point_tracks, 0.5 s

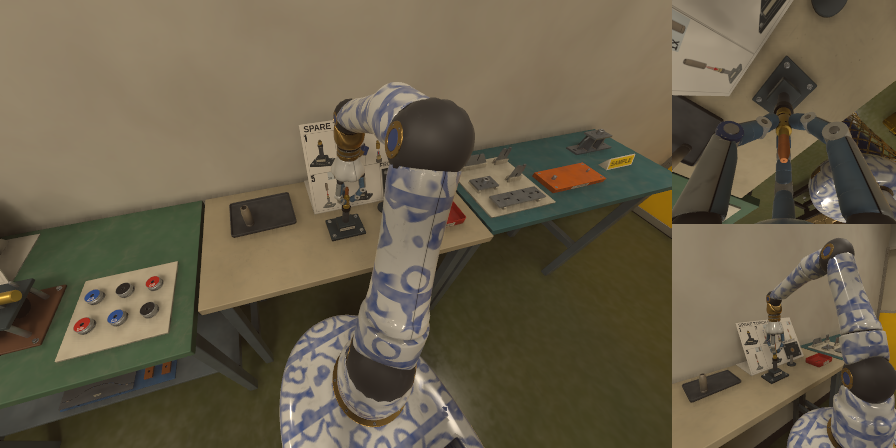R 32 -80 769, 0 65 76, 45 68 -58, 14, tips 0 -15 147, 13 8 147, -14 7 147. Base. Camera 679, 0 -65 -76
0: (347.0, 163.5, 0.678)
1: (343.1, 193.0, 0.779)
2: (348.5, 200.0, 0.759)
3: (0.000, -0.015, 0.147)
4: (0.013, 0.008, 0.147)
5: (-0.014, 0.007, 0.147)
base: (0.000, 0.000, 0.000)

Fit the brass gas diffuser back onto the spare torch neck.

0: (347.1, 163.6, 0.677)
1: (339.1, 193.9, 0.776)
2: (353.1, 198.9, 0.762)
3: (0.000, -0.022, 0.146)
4: (0.019, 0.011, 0.147)
5: (-0.020, 0.012, 0.146)
